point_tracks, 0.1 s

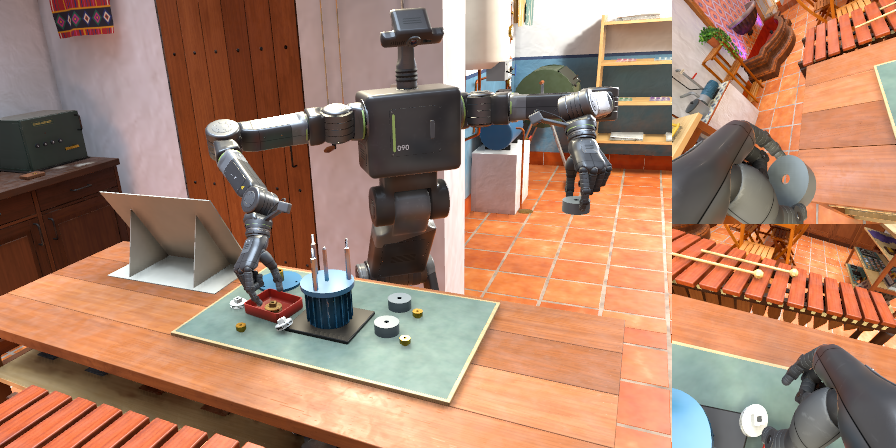R -158 163 1293, 41 90 15, -61 40 -68, 34, tips 15 13 124, 15 81 125, 7 44 74, -10 40 66, -22 39 59. L 541 -52 1244, -3 94 33, -2 -33 94, 35, tips 15 -12 124, 15 -80 125, 6 -45 62, -10 -43 56, -22 -42 51. Base. Camera 1519, -7 -94 -33
0: (245.1, 246.9, 1.274)
1: (275.7, 287.0, 1.311)
2: (259.4, 298.3, 1.274)
3: (0.015, 0.013, 0.124)
4: (0.015, 0.081, 0.125)
5: (0.007, 0.044, 0.074)
6: (-0.010, 0.040, 0.066)
7: (-0.022, 0.039, 0.059)
10: (584.7, 147.0, 1.204)
11: (570.0, 196.2, 1.270)
12: (580.7, 203.4, 1.217)
13: (0.015, -0.012, 0.124)
14: (0.015, -0.080, 0.125)
15: (0.006, -0.045, 0.062)
16: (-0.010, -0.043, 0.056)
17: (-0.022, -0.042, 0.051)
base: (0.000, 0.000, 0.000)

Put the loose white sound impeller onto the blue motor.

0: (249.8, 258.9, 1.288)
1: (280.5, 298.4, 1.321)
2: (263.8, 309.8, 1.287)
6: (-0.010, 0.040, 0.065)
7: (-0.021, 0.039, 0.059)
10: (584.9, 147.1, 1.204)
11: (571.5, 197.2, 1.262)
12: (579.2, 202.4, 1.224)
13: (0.016, -0.025, 0.123)
14: (0.016, -0.068, 0.124)
15: (0.006, -0.045, 0.063)
17: (-0.021, -0.041, 0.051)
